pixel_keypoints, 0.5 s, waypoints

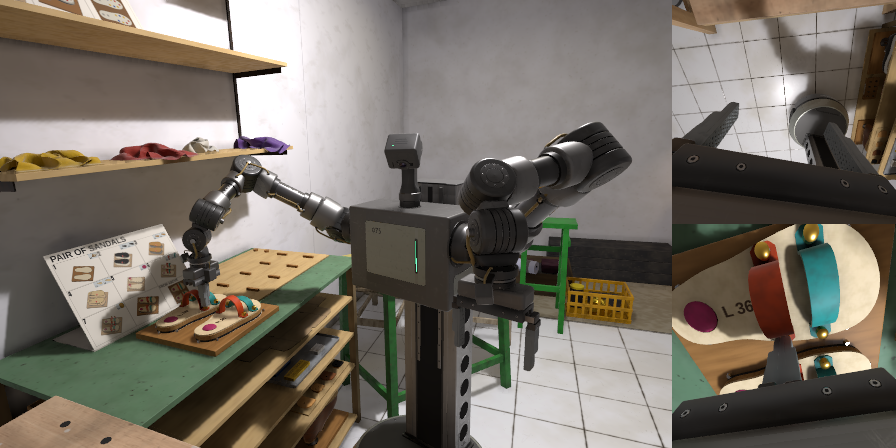R -408 244 1304, 5 97 22, 43 -22 88, 0. L 266 214 711, 5 97 22, -72 -12 68, 110. Base. Camera 568, -5 -97 -22

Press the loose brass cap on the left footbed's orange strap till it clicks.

R365554499367611499372607499 L655587500619669500693706500 B500500500
